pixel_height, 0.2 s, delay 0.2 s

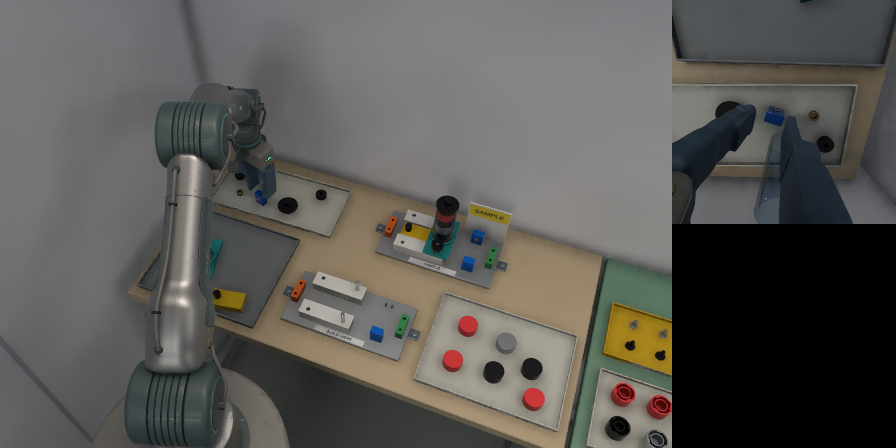R -219 1200 1041, 0 100 -1, -79 1 61, 36. Base. Camera 1261, -2 79 61, 100 2 0

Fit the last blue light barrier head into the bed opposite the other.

R256191030500502500500 B500500500
